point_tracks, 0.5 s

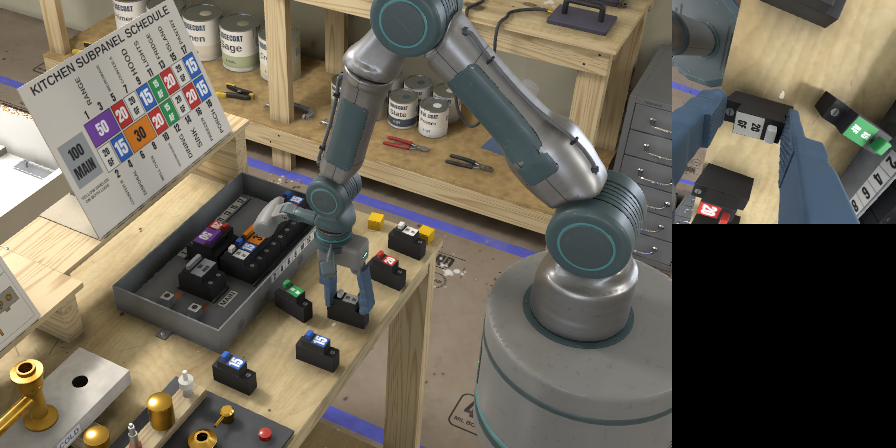R -4 136 1690, 0 79 62, -91 -26 33, 57. Base. Camera 2065, 0 -79 -62
0: (332.9, 246.8, 1.616)
1: (351.8, 302.4, 1.678)
2: (314.2, 290.6, 1.703)
base: (0.000, 0.000, 0.000)

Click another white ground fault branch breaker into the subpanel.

0: (332.4, 243.9, 1.612)
1: (347.5, 298.5, 1.676)
2: (317.4, 289.1, 1.696)
